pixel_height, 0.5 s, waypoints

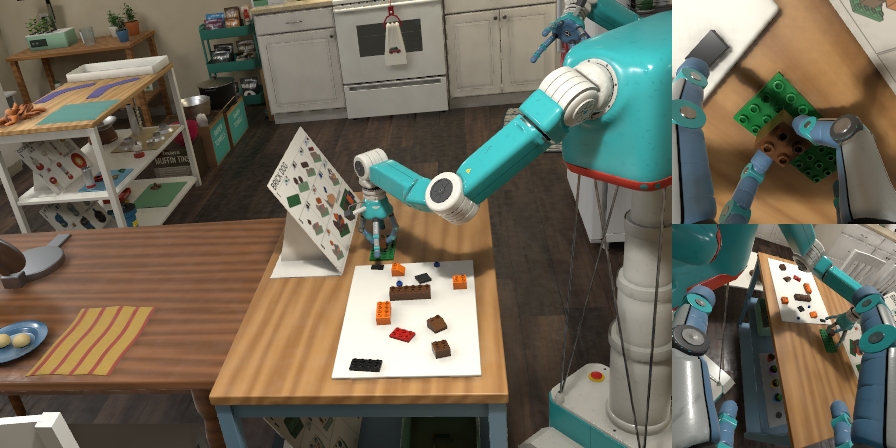R 515 494 1808, -49 48 -73, -70 27 66, 126, tips 0 -73 123, 72 0 123, 0 72 123, -72 0 123. L -5 869 1610, -1 100 -1, -99 -1 14, 25, tips 0 18 123, 76 0 122, 0 -21 123, -75 0 122. Base. Camera 912, -6 45 89, 99 14 0

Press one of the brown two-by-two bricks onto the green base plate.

R558052418 L379240040500500500485t500482490i500500500m500527485r500500500 B500500500
